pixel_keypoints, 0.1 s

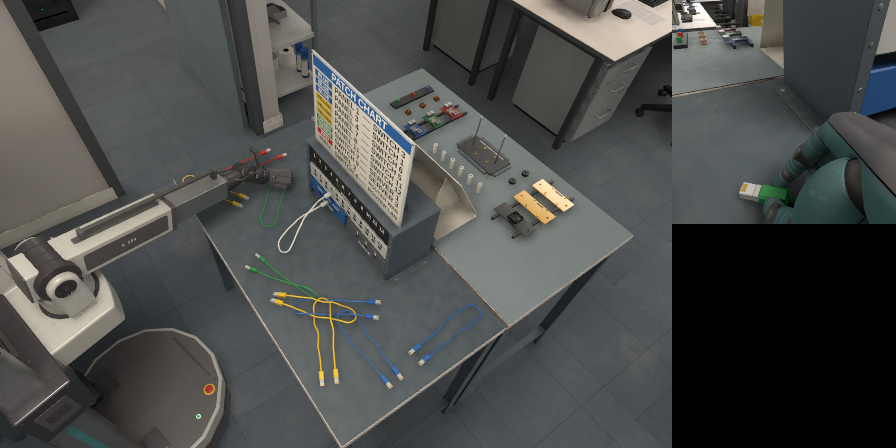R -191 -185 1863, 8 -2 100, 99 10 -7, 0, tips 17 37 119, 18 60 122, 6 33 80, -8 30 72, -17 31 63. Base. Camera 1400, 0 -59 -80

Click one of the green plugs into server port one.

R444422499447425499452426499t502520490i502477491m501499496r500499496l501499496
